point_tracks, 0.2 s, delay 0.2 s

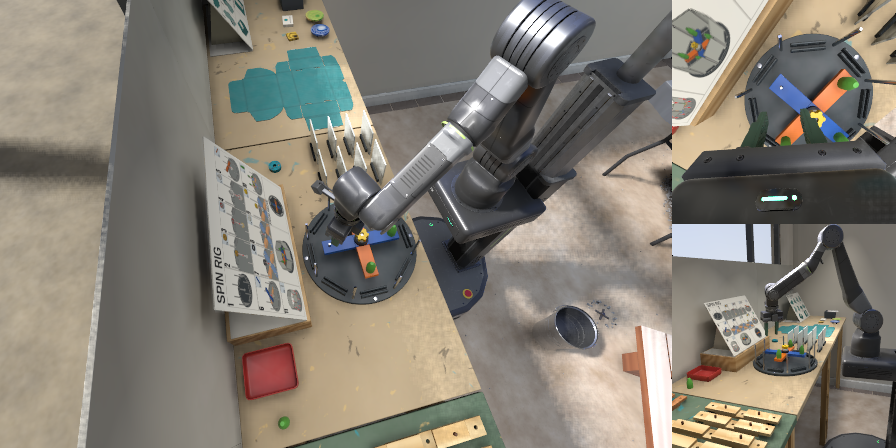R 13 26 832, -12 41 90, 51 -76 41, 46. Base. Camera 917, 2 -47 -88
0: (347.0, 212.7, 0.724)
1: (333.4, 242.7, 0.819)
2: (346.2, 223.3, 0.846)
base: (0.000, 0.000, 0.000)

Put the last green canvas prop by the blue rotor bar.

0: (339.7, 249.4, 0.689)
1: (325.0, 278.1, 0.779)
2: (331.9, 254.0, 0.810)
